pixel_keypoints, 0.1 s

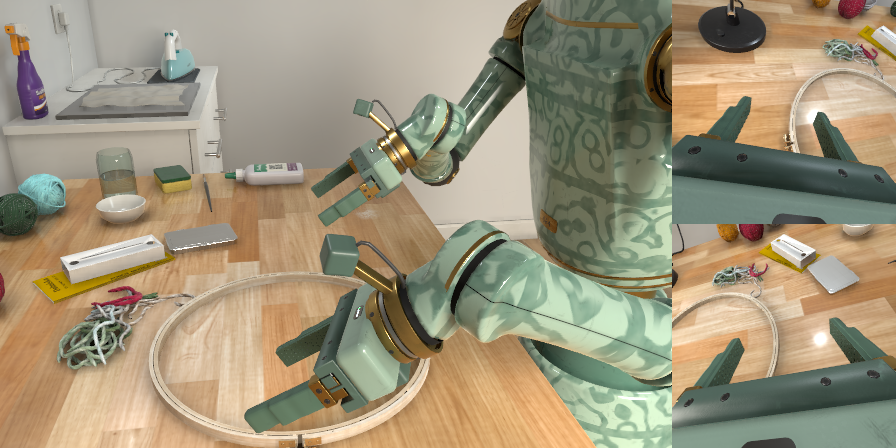R -19 -34 899, -82 56 13, -12 -39 91, 110. L -52 142 519, -79 48 38, 19 -39 90, 80. Camera 447, 0 -92 -40

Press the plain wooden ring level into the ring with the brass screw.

R555394503497484504488439504 L572645459475668490434809430
